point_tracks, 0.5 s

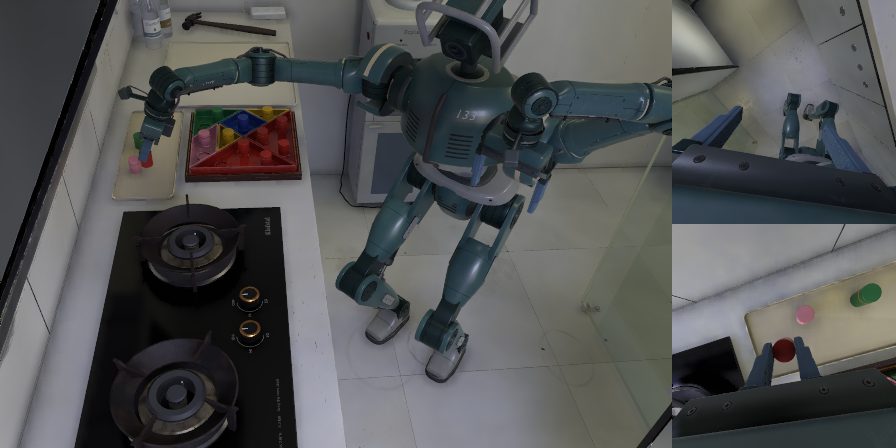R -472 -177 1530, -42 68 60, -2 -67 74, 29. L 319 -61 1177, -6 74 67, -78 -45 43, 110. Base. Camera 1021, 6 -74 -67
0: (156.2, 113.1, 1.458)
1: (142.0, 157.1, 1.511)
2: (146.0, 145.6, 1.548)
10: (519.1, 138.5, 1.096)
11: (472.7, 176.5, 1.204)
12: (534.2, 205.9, 1.149)
base: (0.000, 0.000, 0.000)

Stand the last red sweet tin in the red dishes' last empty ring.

0: (207.9, 106.8, 1.490)
1: (192.7, 149.8, 1.546)
2: (195.3, 139.3, 1.580)
10: (519.1, 138.5, 1.096)
11: (472.7, 176.5, 1.204)
12: (534.2, 205.8, 1.149)
